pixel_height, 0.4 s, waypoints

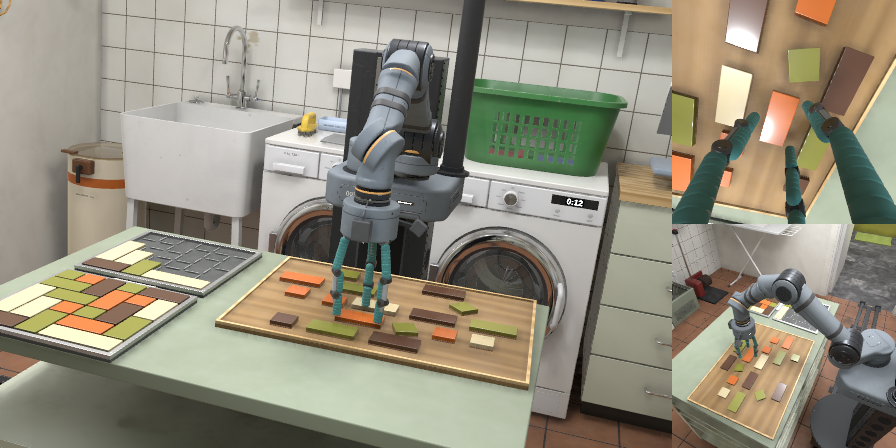R 94 535 1337, 0 100 0, 70 0 -72, 71. Camera 573, 3 27 96, 100 -9 0

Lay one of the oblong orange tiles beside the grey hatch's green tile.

R358312028500500500460
